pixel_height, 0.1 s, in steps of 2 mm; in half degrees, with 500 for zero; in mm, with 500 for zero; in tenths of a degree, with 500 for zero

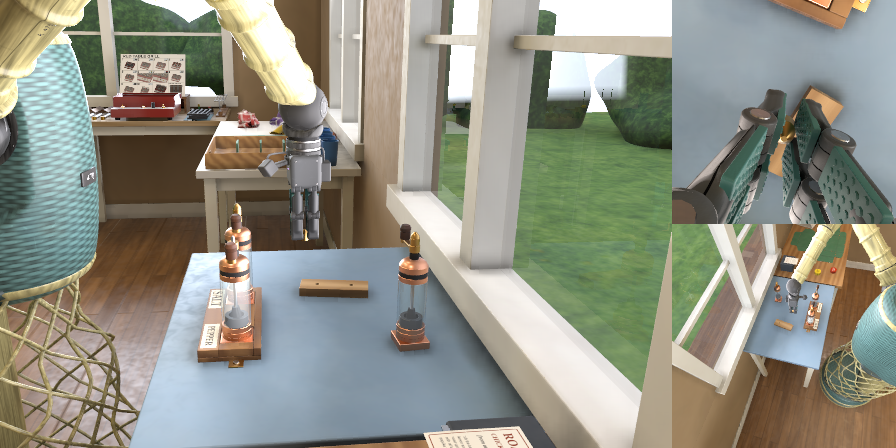R -57 354 1099, 0 100 1, -18 -1 98, 10. Base. Camera 1310, 0 30 95, 100 -1 0

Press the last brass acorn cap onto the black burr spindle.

R292223489499500501490 B500500500
